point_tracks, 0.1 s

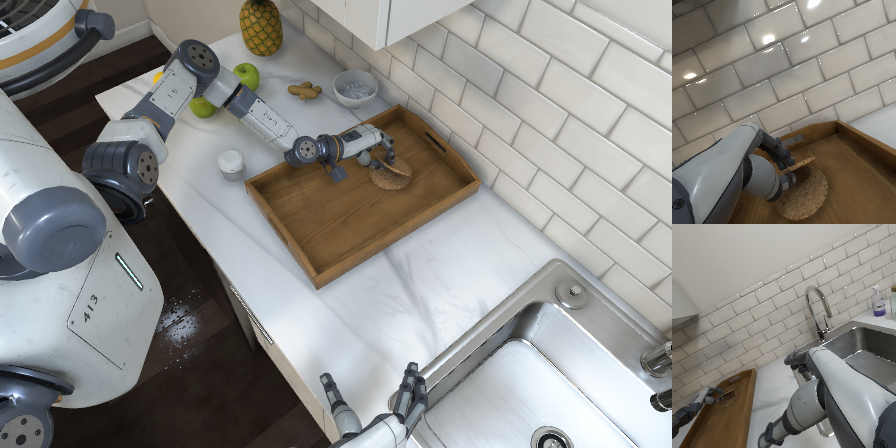R 46 207 650, -1 -53 85, 99 -11 -5, 96, tips 15 -12 123, 21 106 124, 4 106 125, -13 107 122, -28 104 102. L 116 -147 1112, 58 36 73, -65 75 14, 6, tips 15 -33 124, 23 -53 125, 7 -55 125, -10 -43 56, -22 -42 50. Camera 1837, 0 -54 -84
0: (376.9, 460.7, 0.548)
1: (326.4, 380.1, 0.653)
2: (412.0, 372.3, 0.647)
3: (0.015, -0.012, 0.123)
4: (0.021, 0.106, 0.124)
5: (0.004, 0.106, 0.125)
6: (-0.013, 0.107, 0.122)
7: (-0.028, 0.104, 0.102)
10: (357.0, 133.4, 1.024)
11: (381.5, 163.7, 1.114)
12: (389.0, 155.0, 1.110)
13: (0.015, -0.033, 0.124)
14: (0.023, -0.053, 0.125)
15: (0.007, -0.055, 0.125)
16: (-0.010, -0.043, 0.056)
17: (-0.022, -0.042, 0.050)

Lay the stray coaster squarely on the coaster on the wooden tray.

10: (352.5, 141.9, 1.036)
11: (376.8, 171.6, 1.126)
12: (384.9, 162.3, 1.122)
13: (0.015, -0.032, 0.124)
14: (0.023, -0.056, 0.125)
15: (0.007, -0.057, 0.125)
16: (-0.011, -0.042, 0.056)
